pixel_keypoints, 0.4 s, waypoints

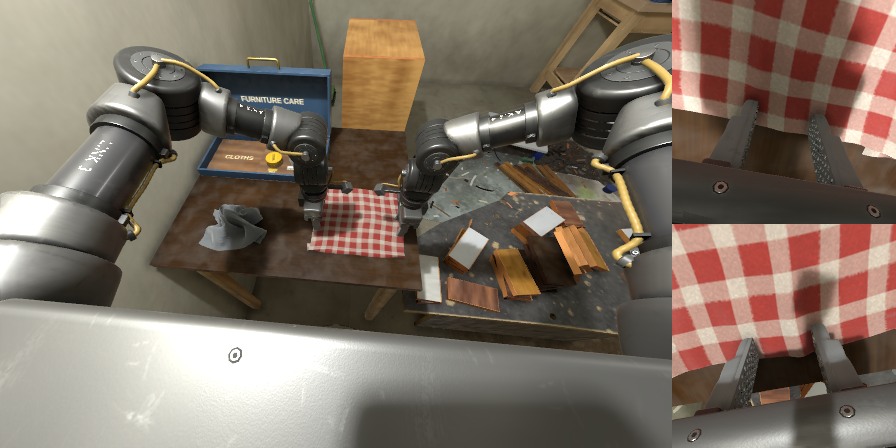R 193 3 676, 0 53 85, 9 -84 53, 47. L -55 -15 687, 0 53 85, -10 84 -53, 44. Head 5 58. Camera 588, 0 -53 -85

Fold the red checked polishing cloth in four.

R574463502563512506562488499 L478455503480506499483477506
